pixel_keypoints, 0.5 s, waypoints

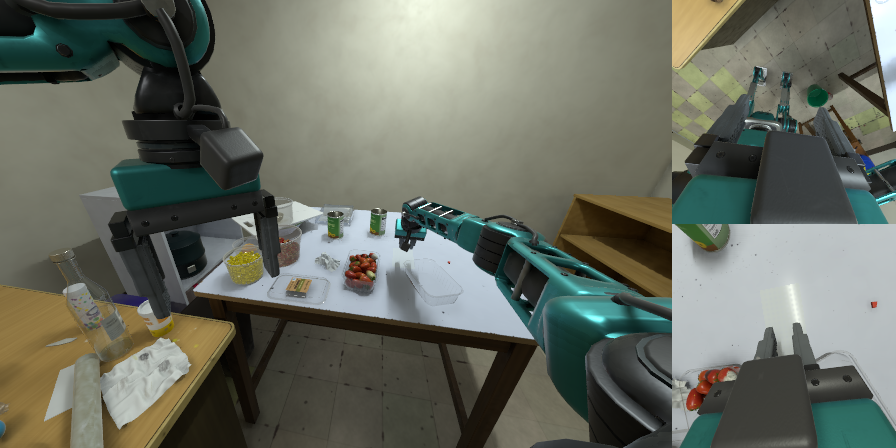R 258 74 822, 13 56 82, 97 10 -22, 26. L -120 58 235, 0 91 41, 82 -23 52, 94. Camera 482, 0 -91 -41

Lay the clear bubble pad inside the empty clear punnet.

R571524536560547531573550532 L356406500
